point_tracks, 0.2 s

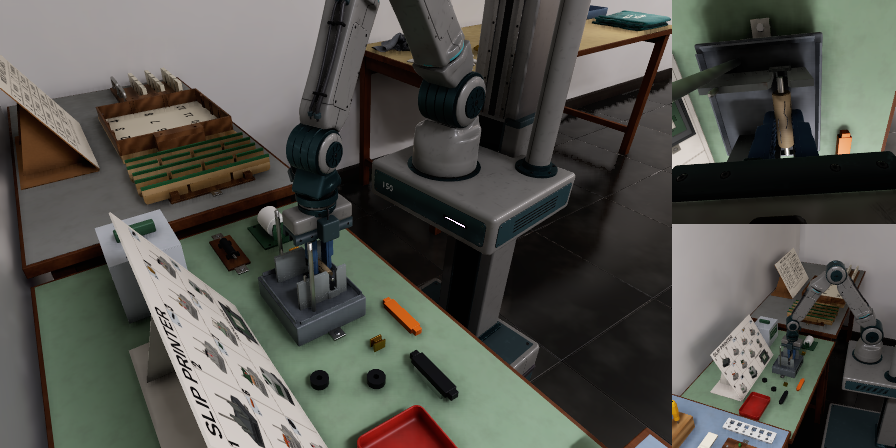R -29 72 839, 2 84 55, 85 -30 44, 17. Base. Camera 610, -2 -83 -55
0: (316.2, 205.7, 0.773)
1: (310.0, 266.3, 0.831)
2: (327.5, 259.4, 0.847)
base: (0.000, 0.000, 0.000)

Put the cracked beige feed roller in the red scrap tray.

0: (317.2, 188.0, 0.750)
1: (315.1, 250.0, 0.811)
2: (324.9, 246.2, 0.820)
